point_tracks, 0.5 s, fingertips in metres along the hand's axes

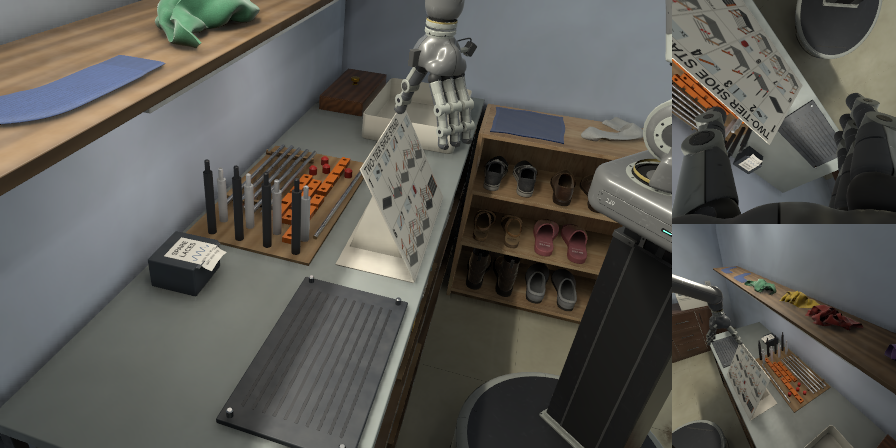R 191 -218 1193, -5 84 54, 52 49 -70, 152, tips 0 -92 176, 30 90 178, 0 90 178, -30 90 178. Base. Camera 820, 5 -84 -54
0: (434.7, 61.7, 1.128)
1: (401.6, 104.5, 1.253)
2: (453.6, 134.4, 1.132)
3 thumb: (0.000, -0.092, 0.176)
4 index: (0.030, 0.090, 0.178)
5 middle: (0.000, 0.090, 0.178)
6 ring: (-0.030, 0.090, 0.178)
base: (0.000, 0.000, 0.000)

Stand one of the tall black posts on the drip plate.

0: (433.9, 61.7, 1.129)
1: (400.9, 104.5, 1.255)
2: (452.8, 134.2, 1.133)
base: (0.094, -0.012, -0.262)
